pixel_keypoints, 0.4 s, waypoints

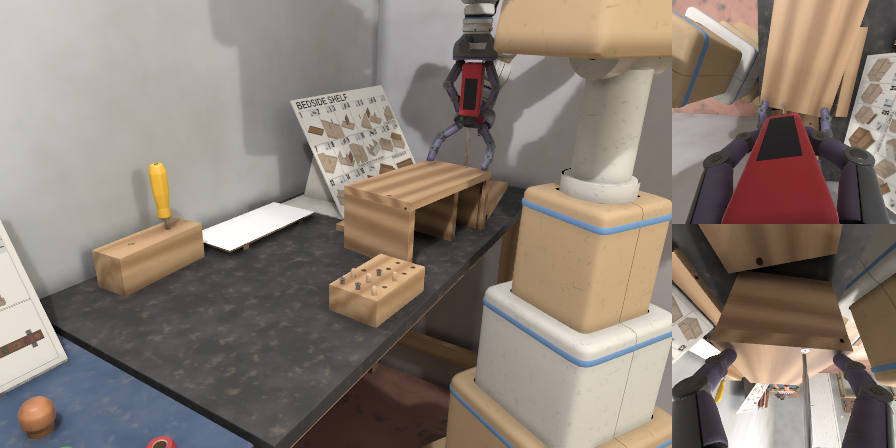R 273 -144 1175, -41 89 -21, 78 23 -58, 113, tips 0 -64 146, 0 66 145. L 289 -251 1117, 1 94 35, -88 -16 46, 35, tips 0 27 144, 0 -24 145. Base. Camera 430, 0 -93 -36

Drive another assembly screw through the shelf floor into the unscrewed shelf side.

R640324499596386497648397500t500501501i500496502 L640214491626303488644304494t500455472i500559454
